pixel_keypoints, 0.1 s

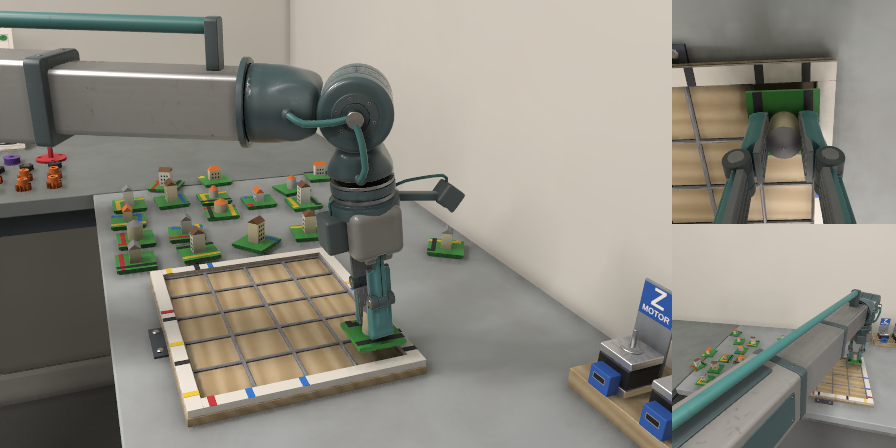R 40 99 683, 9 91 41, 36 36 -86, 22. Base. Camera 404, 2 -93 -38

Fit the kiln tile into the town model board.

R528491503532635490539649517 B500500500
